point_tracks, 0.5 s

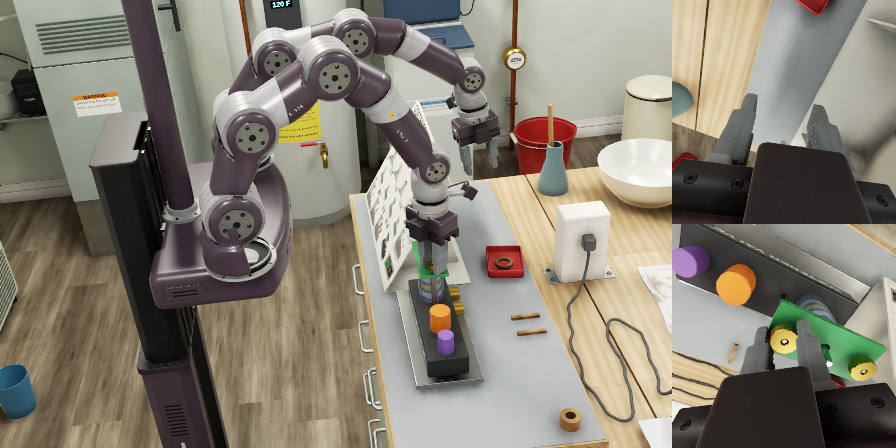R 190 77 1603, 10 84 54, -64 -36 68, 25. L 331 -136 1882, 21 82 54, -95 30 -9, 51. Base. Camera 1131, -9 -84 -54
0: (430.3, 210.4, 1.539)
1: (440.8, 267.0, 1.588)
2: (424.1, 257.8, 1.619)
10: (473.2, 117.3, 1.818)
11: (464.9, 168.2, 1.879)
12: (493.8, 159.1, 1.885)
base: (0.000, 0.000, 0.000)

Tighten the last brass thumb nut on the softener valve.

0: (430.3, 210.3, 1.539)
1: (447.1, 264.9, 1.591)
2: (417.6, 259.6, 1.615)
10: (473.2, 117.3, 1.818)
11: (464.9, 168.2, 1.879)
12: (493.7, 159.1, 1.886)
